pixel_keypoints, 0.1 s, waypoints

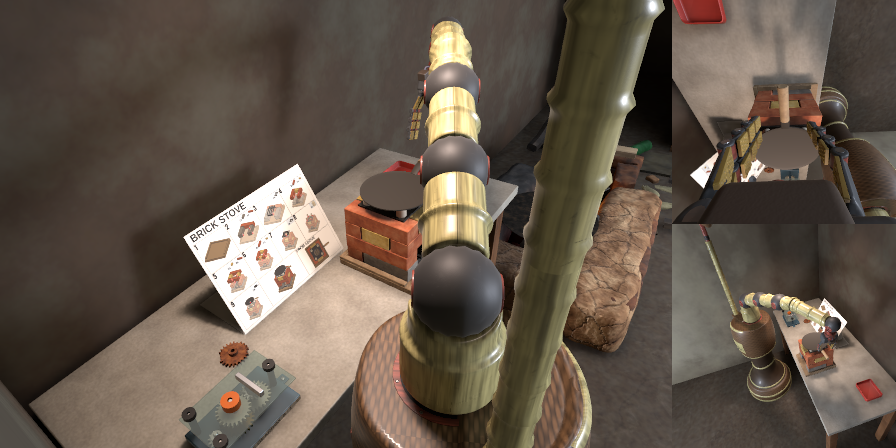R 259 -252 1359, -13 93 35, 79 31 -54, 74. Base. Camera 949, -9 -80 -59

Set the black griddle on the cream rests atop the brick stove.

R597281481574342482604352481 B500501500
